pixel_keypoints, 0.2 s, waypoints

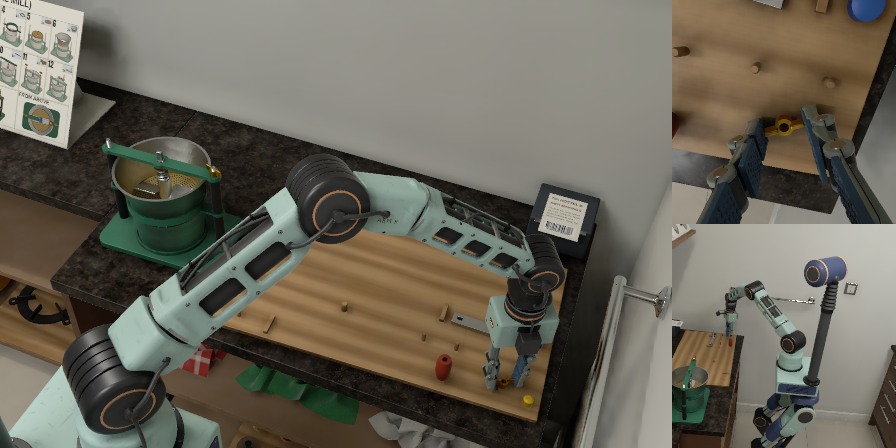R 286 257 1387, -2 71 71, 99 -8 11, 35. Base. Camera 2013, 2 -71 -71

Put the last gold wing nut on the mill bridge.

R678648491660714493671712491 B500500500
